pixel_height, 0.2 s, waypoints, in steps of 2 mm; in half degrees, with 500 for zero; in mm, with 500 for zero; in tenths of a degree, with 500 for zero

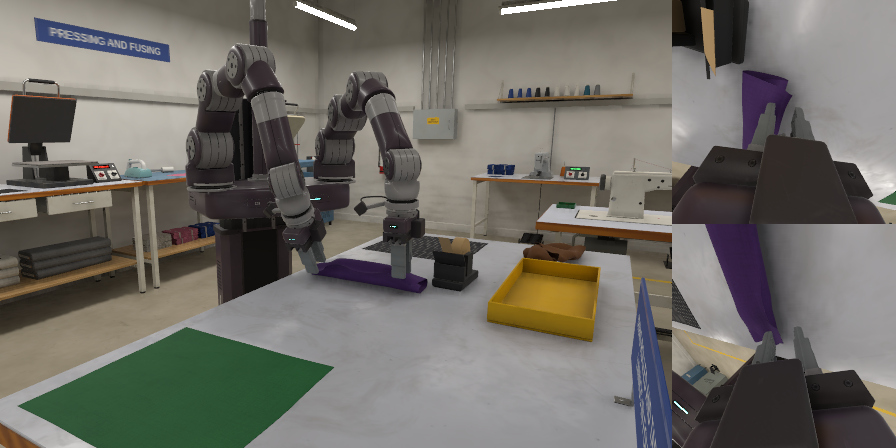R -47 288 1041, 24 88 41, -40 47 -79, 29. L 140 282 962, 3 100 7, -45 8 -89, 26. Base. Camera 1195, 0 19 98, 100 0 0

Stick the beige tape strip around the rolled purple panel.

R311258459502500499500 L399271456498500502500 B500500500
